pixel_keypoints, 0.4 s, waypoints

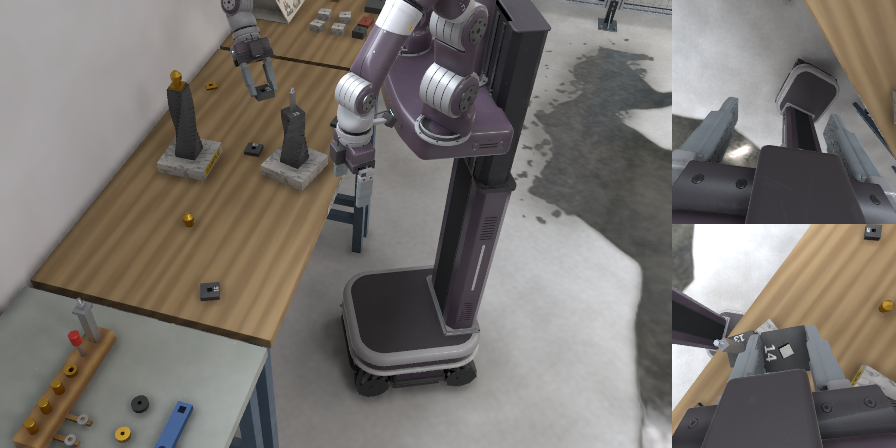R -187 -346 1674, 28 95 11, -89 31 -35, 46. L 33 -81 1360, -2 71 71, -43 -64 63, 94. Base. Camera 1224, 2 -71 -71

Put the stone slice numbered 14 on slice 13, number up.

R430214490459274496442285493 L517372500 B500500500
